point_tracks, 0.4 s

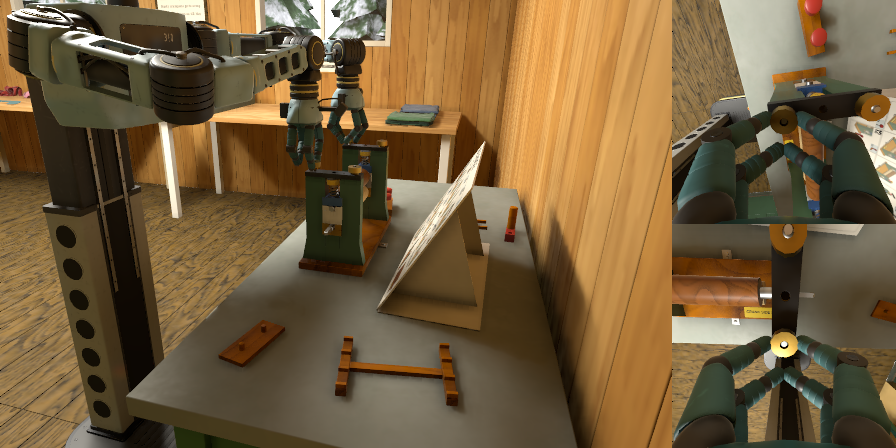R -65 -136 1018, 0 93 36, -24 35 -91, 21, tips 18 -18 130, 19 19 131, -19 6 126, -19 -7 126. L 30 -229 1267, 0 93 36, 91 16 -39, 20, tips 19 18 131, 19 -18 131, -19 -6 127, -19 6 127. Base. Camera 481, 1 -93 -36
0: (303.6, 103.7, 0.975)
1: (307.9, 158.3, 1.036)
2: (302.2, 162.6, 0.999)
3: (0.018, -0.018, 0.130)
4: (0.019, 0.019, 0.131)
5: (-0.019, 0.006, 0.126)
6: (-0.019, -0.007, 0.126)
10: (346.8, 92.1, 1.224)
11: (353.0, 138.7, 1.259)
12: (339.4, 137.4, 1.275)
13: (0.019, 0.018, 0.131)
14: (0.019, -0.018, 0.131)
15: (-0.019, -0.006, 0.127)
16: (-0.019, 0.006, 0.127)
base: (0.000, 0.000, 0.000)

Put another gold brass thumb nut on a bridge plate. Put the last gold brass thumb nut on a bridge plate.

0: (311.0, 103.3, 0.988)
1: (317.7, 159.0, 1.034)
2: (306.0, 159.6, 1.028)
3: (0.019, -0.007, 0.126)
4: (0.019, -0.002, 0.122)
5: (-0.019, 0.002, 0.124)
6: (-0.019, -0.002, 0.124)
10: (342.6, 92.2, 1.239)
11: (342.3, 138.4, 1.271)
12: (341.9, 136.6, 1.294)
13: (0.019, 0.005, 0.126)
14: (0.019, 0.002, 0.122)
15: (-0.019, 0.000, 0.124)
16: (-0.019, 0.001, 0.124)
